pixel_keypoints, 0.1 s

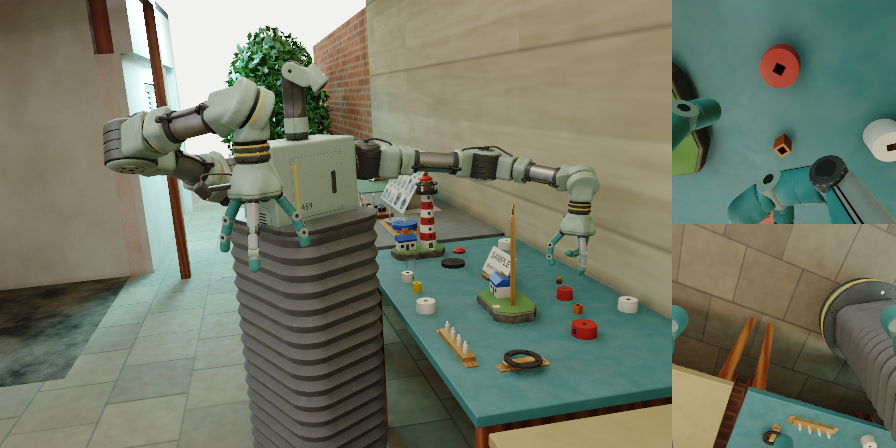R -126 43 940, 7 97 23, 0 -24 97, 142, tips 0 -82 147, 71 41 147, -71 41 147. L 677 115 1573, 0 98 21, 91 -8 41, 79, tips 0 -26 103, 50 -29 146, -50 -29 146. Base. Camera 643, -7 -97 -23

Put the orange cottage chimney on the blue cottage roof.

R418432500 L743519467754577472728588466t500499501i500500500m500500500 B500500500
